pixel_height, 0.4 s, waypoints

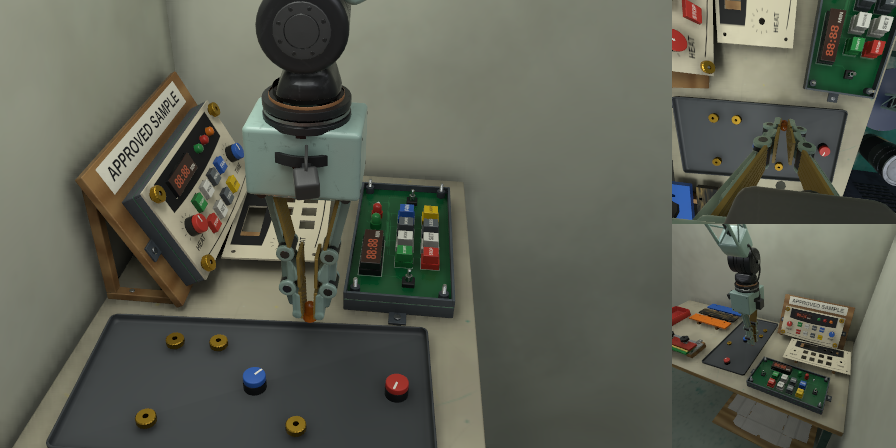R -30 520 620, -1 100 0, 99 1 -12, 12. Base. Camera 604, 0 56 83, 100 0 0

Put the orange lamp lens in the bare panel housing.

R347220097500500499488 B500500500
